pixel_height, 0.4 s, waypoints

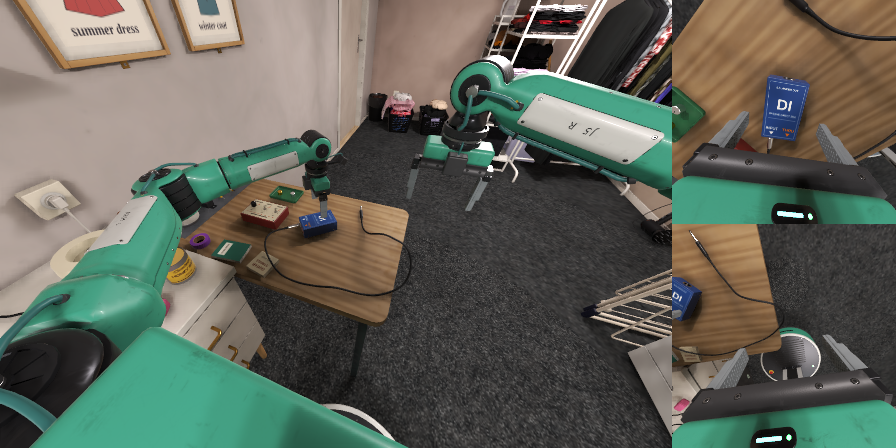R 220 286 390, 0 100 0, 94 0 -35, 110. L -59 475 610, 0 100 0, 34 1 -94, 100. Camera 586, 0 68 73, 100 0 0

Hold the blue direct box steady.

R438197300500500500500 L319221030500500500500
